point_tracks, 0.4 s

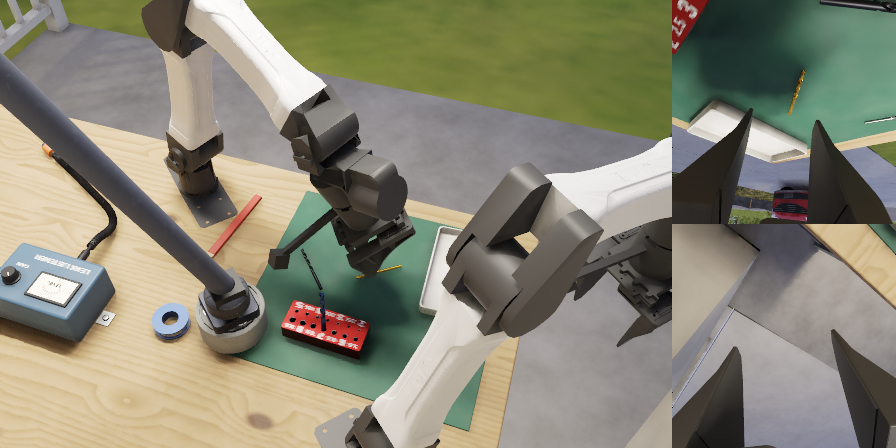R 336 117 824, 1 64 77, -48 -67 57, 75. L 42 52 965, 45 51 73, -26 -71 66, 50. Camera 819, -2 -66 -75
0: (632.3, 258.5, 0.732)
1: (627.5, 344.4, 0.797)
2: (574.4, 288.0, 0.851)
10: (325.5, 216.1, 0.878)
11: (356.5, 241.1, 0.988)
12: (370.0, 276.2, 0.942)

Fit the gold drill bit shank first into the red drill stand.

10: (315.7, 226.8, 0.873)
11: (349.8, 251.4, 0.982)
12: (362.8, 286.7, 0.935)
